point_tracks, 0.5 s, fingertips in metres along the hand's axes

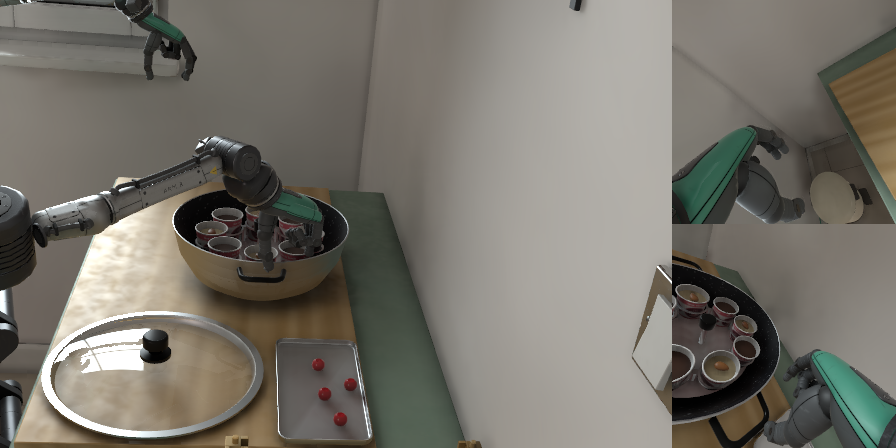R -71 48 1316, -3 88 47, 79 -27 55, 39, tips 15 10 125, 15 84 126, 6 44 74, -10 40 66, -21 39 60. L -371 -332 1899, -9 90 42, -93 7 -35, 62, tips 15 -8 125, 24 -86 126, 7 -85 125, -10 -41 66, -21 -39 59. Base. Camera 744, 9 -90 -42
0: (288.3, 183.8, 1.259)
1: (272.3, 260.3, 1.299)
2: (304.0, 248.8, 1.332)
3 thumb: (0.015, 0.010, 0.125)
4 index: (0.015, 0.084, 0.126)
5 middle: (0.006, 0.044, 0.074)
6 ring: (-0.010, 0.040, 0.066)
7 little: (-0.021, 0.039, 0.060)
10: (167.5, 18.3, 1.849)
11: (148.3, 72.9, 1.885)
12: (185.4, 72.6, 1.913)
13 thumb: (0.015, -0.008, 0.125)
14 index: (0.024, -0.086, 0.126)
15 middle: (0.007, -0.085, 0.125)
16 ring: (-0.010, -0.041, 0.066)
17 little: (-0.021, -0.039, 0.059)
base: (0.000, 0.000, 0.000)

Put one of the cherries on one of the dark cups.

0: (316.6, 241.1, 1.200)
1: (302.5, 316.2, 1.247)
2: (328.4, 312.0, 1.259)
3 thumb: (0.015, 0.023, 0.125)
4 index: (0.015, 0.069, 0.126)
5 middle: (0.006, 0.043, 0.074)
10: (167.5, 18.3, 1.849)
11: (148.3, 72.9, 1.885)
12: (185.4, 72.6, 1.914)
13 thumb: (0.015, -0.009, 0.125)
15 middle: (0.007, -0.084, 0.126)
16 ring: (-0.010, -0.041, 0.065)
17 little: (-0.022, -0.039, 0.059)
